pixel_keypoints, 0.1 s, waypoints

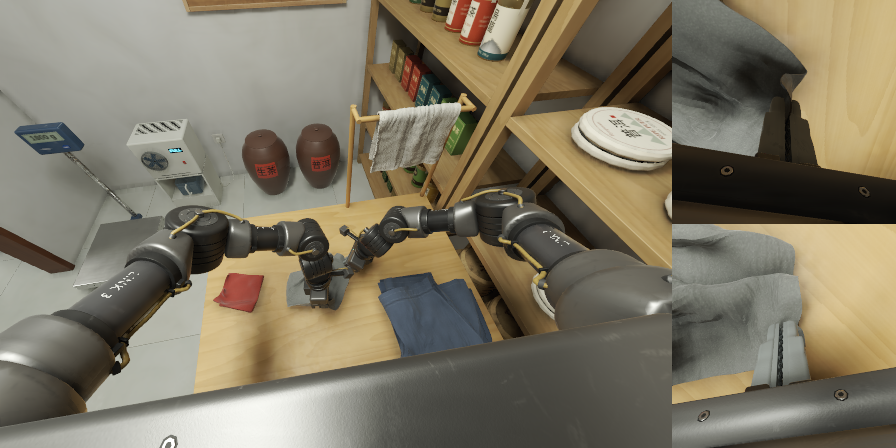R 40 129 861, -36 40 84, 39 -75 53, 2. L -38 249 773, 7 72 69, -1 69 -72, 2. Base. Head -9 54. Camera 1623, 0 -58 -81

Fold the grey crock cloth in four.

R527536484509559482512547489 L479585479484621483485608490 B500500500 E499500
